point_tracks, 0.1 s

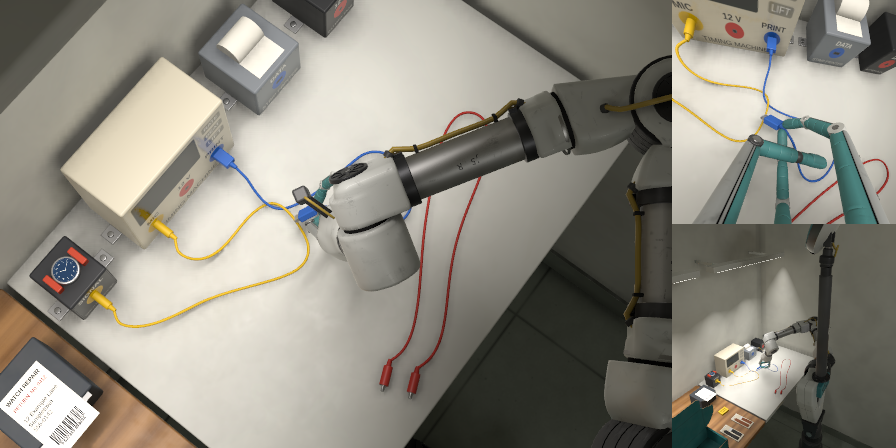R -22 -24 1424, -25 -19 95, 89 -43 15, 33, tips 0 54 154, 8 0 197, -7 1 197. Base. Camera 2263, 0 -28 -96
0: (341.0, 222.2, 1.310)
1: (302.8, 214.2, 1.420)
2: (335.9, 198.2, 1.428)
3: (0.000, 0.054, 0.154)
4: (0.008, 0.000, 0.197)
5: (-0.007, 0.001, 0.197)
base: (0.000, 0.000, 0.000)

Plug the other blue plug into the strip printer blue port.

0: (338.6, 214.4, 1.326)
1: (303.0, 188.4, 1.431)
2: (337.0, 178.3, 1.436)
3: (0.000, 0.053, 0.155)
4: (-0.006, 0.000, 0.193)
5: (0.006, -0.001, 0.192)
